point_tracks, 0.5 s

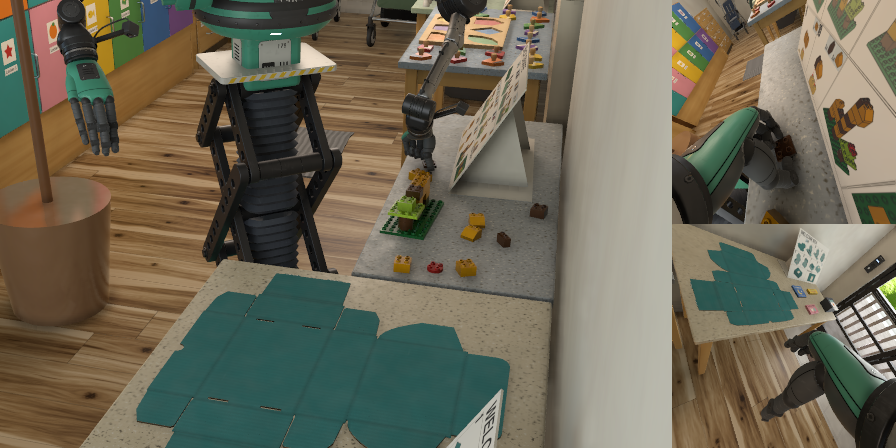R -421 -159 1631, -1 90 44, 44 40 -81, 96, tips 15 -12 123, 21 106 124, 4 106 125, -13 107 122, -28 104 102. L 232 -142 2238, 16 89 43, 5 43 -90, 19, tips 17 -22 106, 17 -67 107, 6 -44 74, -10 -40 66, -21 -39 60. Base. Camera 843, 2 -90 -44
0: (96.3, 71.1, 1.578)
1: (95.9, 125.4, 1.677)
2: (110.6, 145.9, 1.584)
3: (0.015, -0.012, 0.123)
4: (0.021, 0.106, 0.124)
5: (0.004, 0.106, 0.125)
6: (-0.013, 0.107, 0.122)
7: (-0.028, 0.104, 0.102)
10: (422.3, 121.0, 2.187)
11: (429.1, 169.1, 2.221)
12: (426.9, 163.3, 2.256)
13: (0.017, -0.022, 0.106)
14: (0.017, -0.067, 0.107)
15: (0.006, -0.044, 0.074)
16: (-0.010, -0.040, 0.066)
17: (-0.021, -0.039, 0.060)
base: (0.000, 0.000, 0.000)

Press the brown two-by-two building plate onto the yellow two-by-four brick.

0: (96.5, 71.0, 1.578)
1: (96.1, 125.3, 1.677)
2: (110.8, 145.8, 1.584)
10: (422.5, 121.7, 2.187)
11: (428.8, 168.5, 2.229)
12: (427.5, 165.2, 2.249)
13: (0.017, -0.027, 0.105)
14: (0.019, -0.058, 0.104)
15: (0.006, -0.044, 0.071)
16: (-0.010, -0.040, 0.063)
17: (-0.020, -0.039, 0.057)
